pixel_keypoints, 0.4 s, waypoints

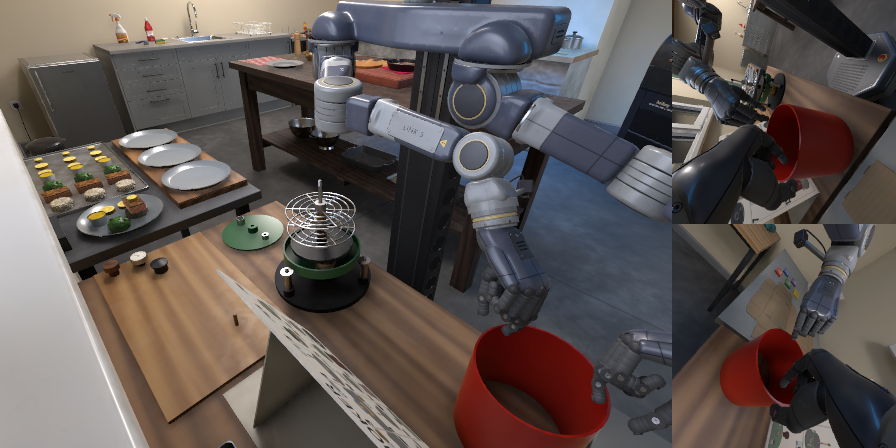R 239 139 518, -22 88 43, 53 48 -70, 15, tips 15 26 125, 15 67 126, 7 44 74, -10 40 66, -22 39 59. L 336 218 413, -42 87 26, 54 47 -70, 14, tips 15 -26 124, 15 -66 125, 7 -44 74, -10 -40 66, -21 -39 60. Base. Camera 582, 0 -83 -56

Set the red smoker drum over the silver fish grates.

R691542506647633502665653509t500500500i500500500m500500500l500500500 L845658503791792506764760499t500499500i500500500m500501500r500500500l500500499 B500500500
